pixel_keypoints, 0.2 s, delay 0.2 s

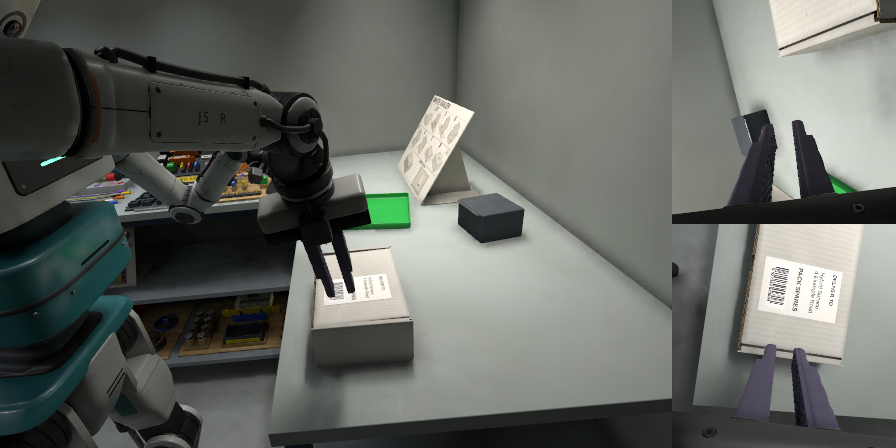R 5 87 562, 22 74 63, 97 -23 -7, 18. L 21 -47 859, 87 47 15, -49 77 40, 19. Base. Camera 467, -10 -90 -42

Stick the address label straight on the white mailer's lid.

R476514310497621337526608333 L461428500504477500513456500 B500500500
